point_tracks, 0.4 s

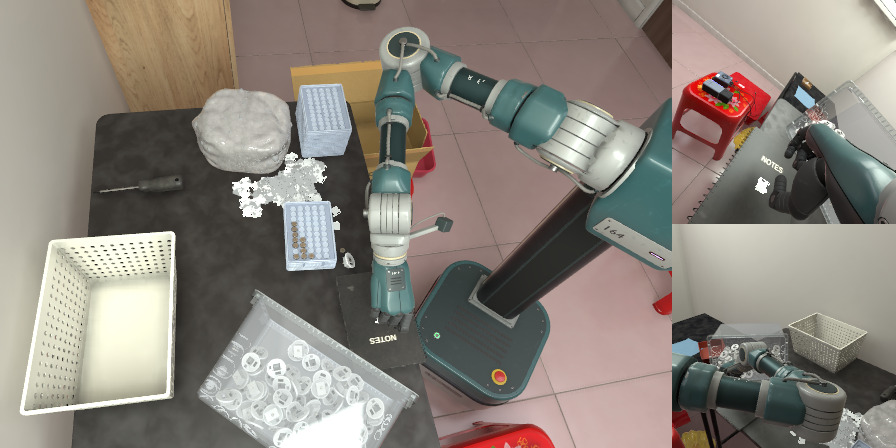R 109 171 913, -9 53 85, 18 84 -51, 15, tips 18 26 106, 17 68 108, 6 44 74, -10 40 66, -21 39 60. Camera 949, 10 -49 -87
0: (403.8, 284.5, 0.812)
1: (388.5, 301.6, 0.922)
2: (392.8, 318.2, 0.904)
3: (0.018, 0.026, 0.106)
4: (0.017, 0.068, 0.108)
5: (0.006, 0.044, 0.074)
6: (-0.010, 0.040, 0.066)
7: (-0.021, 0.039, 0.060)

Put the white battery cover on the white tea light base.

0: (403.5, 285.5, 0.816)
1: (388.2, 302.6, 0.926)
2: (392.5, 319.1, 0.908)
3: (0.017, 0.026, 0.106)
4: (0.017, 0.067, 0.108)
5: (0.006, 0.044, 0.075)
